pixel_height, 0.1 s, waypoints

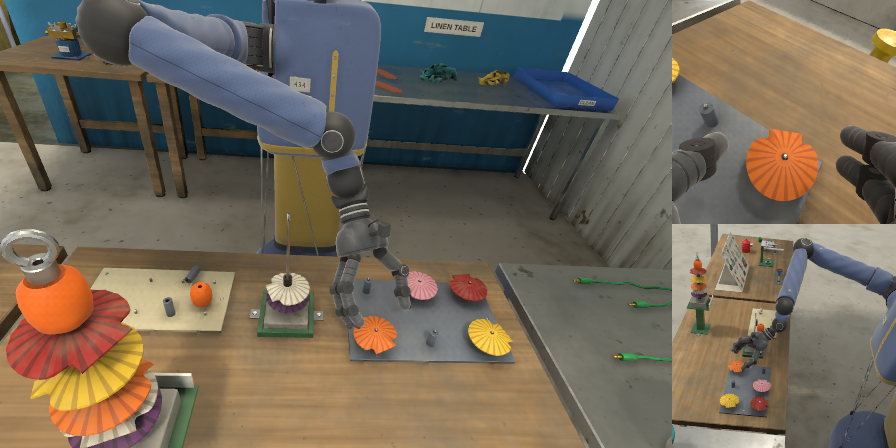R 134 559 486, 31 67 -68, -86 -11 -50, 102, tips 0 -63 177, 15 61 178, -15 61 178. Base. Camera 655, 5 60 80, 100 -9 0

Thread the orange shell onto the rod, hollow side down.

R378314083500500500501t500500500i500500500m500501500 B500500500
